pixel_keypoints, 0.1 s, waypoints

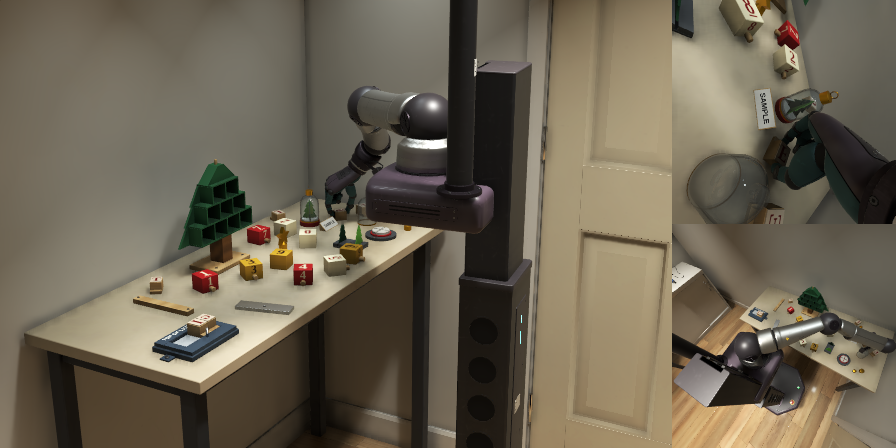R 10 -38 2810, 0 81 58, -96 16 -23, 17, tips 15 25 124, 15 69 125, 7 44 72, -10 40 64, -21 39 57. Base. Camera 863, -1 -95 -31

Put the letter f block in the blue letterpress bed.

R503425500506477499499478500t501515497i502484496m500500498r500500498l501500498 B500500500
